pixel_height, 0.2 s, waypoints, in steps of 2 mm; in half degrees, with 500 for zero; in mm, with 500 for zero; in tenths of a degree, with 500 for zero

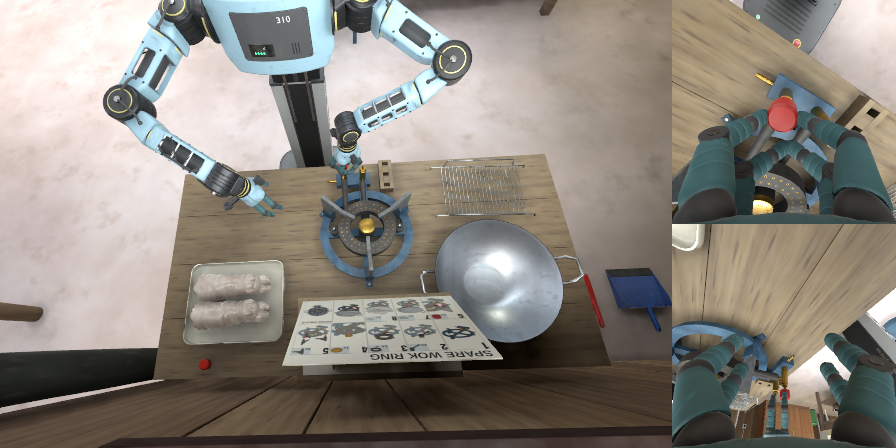R -268 901 431, 29 94 19, -53 -1 85, 84, tips 18 -50 131, 19 50 131, -19 50 131, -19 -49 131. L -17 955 567, -4 100 -1, 85 4 53, 24, tips 18 18 129, 19 -22 131, -19 0 128, -19 9 129. Base. Camera 1831, -5 93 35, 100 5 0

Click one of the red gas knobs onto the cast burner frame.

R267198465500500500501t500500500i500500500m500500500r500500500 L345169434500500502485t501463476i500554448m500540451r500456452 B500500500
